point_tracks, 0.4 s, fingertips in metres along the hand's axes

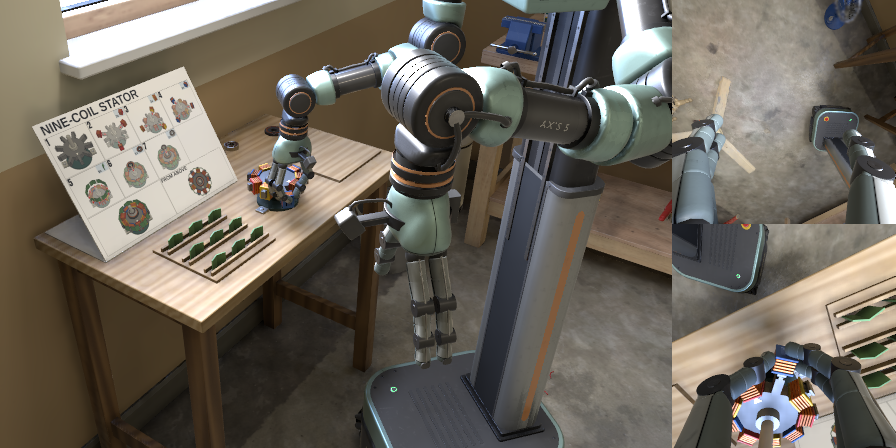R -103 -66 1494, -9 83 56, -80 27 -53, 14, tips 0 -18 145, 12 9 145, -12 19 147. L 75 85 718, -3 84 55, -29 -53 80, 126, tips 0 75 145, 12 -74 147, -12 -74 147. Base. Camera 835, 4 -84 -54
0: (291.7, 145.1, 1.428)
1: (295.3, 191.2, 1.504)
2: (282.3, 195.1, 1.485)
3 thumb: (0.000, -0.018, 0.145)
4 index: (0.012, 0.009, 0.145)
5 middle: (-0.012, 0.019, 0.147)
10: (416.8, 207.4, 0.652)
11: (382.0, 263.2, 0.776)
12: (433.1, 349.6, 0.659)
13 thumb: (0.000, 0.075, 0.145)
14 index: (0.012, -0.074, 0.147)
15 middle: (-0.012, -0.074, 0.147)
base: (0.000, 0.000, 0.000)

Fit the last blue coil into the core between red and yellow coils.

0: (290.3, 143.2, 1.432)
1: (291.3, 190.1, 1.504)
2: (283.8, 192.4, 1.493)
3 thumb: (0.000, -0.011, 0.143)
5 middle: (-0.012, 0.008, 0.144)
10: (416.6, 207.4, 0.652)
11: (381.8, 263.3, 0.776)
12: (432.9, 349.7, 0.659)
